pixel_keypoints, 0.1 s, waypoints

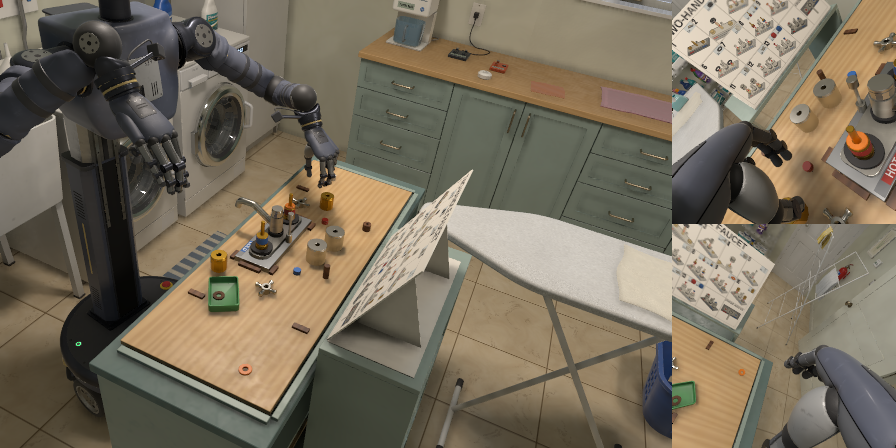R -312 -95 952, -12 80 58, 83 41 -39, 96, tips 15 -12 123, 21 106 124, 4 106 125, -13 107 122, -28 104 102. L -56 -130 1517, -12 80 58, -65 -51 56, 44, tips 15 -17 125, 24 -76 126, 6 -76 126, -10 -40 66, -22 -39 59. Base. Camera 1774, 12 -80 -58

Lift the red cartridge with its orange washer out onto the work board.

R318324500 L464374453454426454466441456t500500500i500500500m500500500r500500500l500500500 B500500500
